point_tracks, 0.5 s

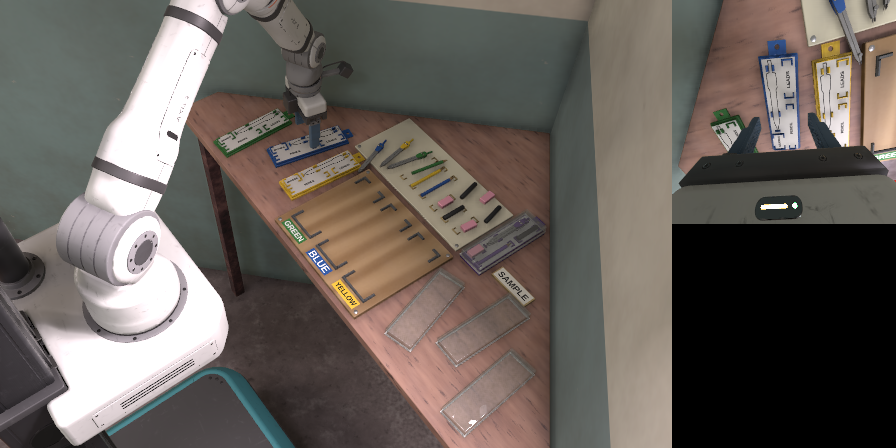R -62 -203 1532, 0 61 79, 42 72 -55, 68. Base. Camera 1151, 0 -61 -80
0: (304.3, 87.1, 1.437)
1: (298.2, 116.4, 1.556)
2: (314.3, 142.6, 1.508)
base: (0.000, 0.000, 0.000)

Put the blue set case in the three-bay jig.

0: (305.2, 98.3, 1.465)
1: (299.2, 126.2, 1.584)
2: (314.7, 152.4, 1.536)
